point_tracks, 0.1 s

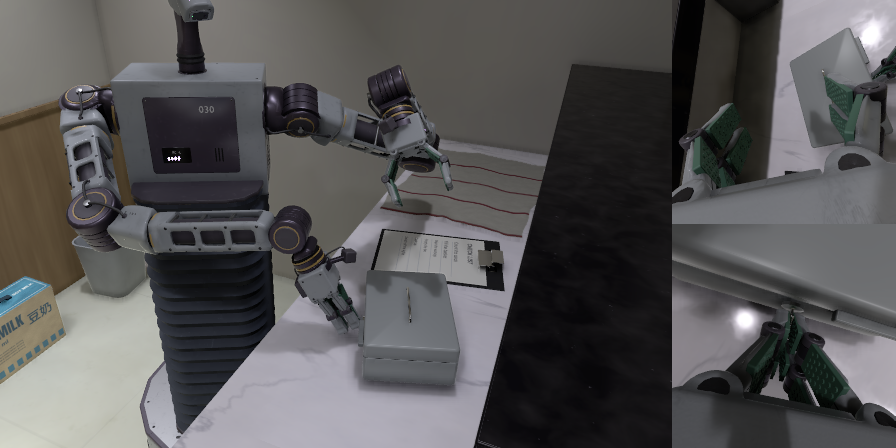R 23 199 1081, 47 82 33, -8 41 -91, 2. L 166 -62 1021, 24 93 -26, -92 31 23, 91. Camera 1638, 1 -87 -49
0: (317.7, 274.3, 1.042)
1: (346.4, 317.5, 1.092)
2: (345.7, 323.8, 1.071)
10: (403.7, 135.1, 1.053)
11: (393.8, 199.7, 1.034)
12: (449.0, 181.2, 1.008)

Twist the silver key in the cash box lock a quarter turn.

0: (317.4, 274.1, 1.043)
1: (346.0, 317.8, 1.091)
2: (345.4, 323.5, 1.073)
10: (403.7, 134.7, 1.053)
11: (393.8, 199.2, 1.034)
12: (449.0, 180.8, 1.009)
